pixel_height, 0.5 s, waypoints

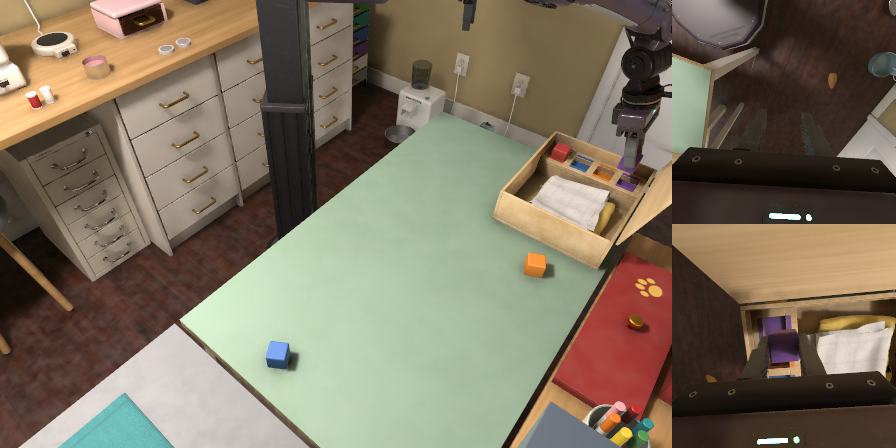R 622 635 808, 21 96 -18, -65 0 -76, 33. L 365 573 1338, 6 100 -3, 41 0 91, 41. Base. Camera 759, -1 72 70, 100 1 0

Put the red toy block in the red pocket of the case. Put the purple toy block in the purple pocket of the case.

R634164100500500500467 L467021187 B500500500
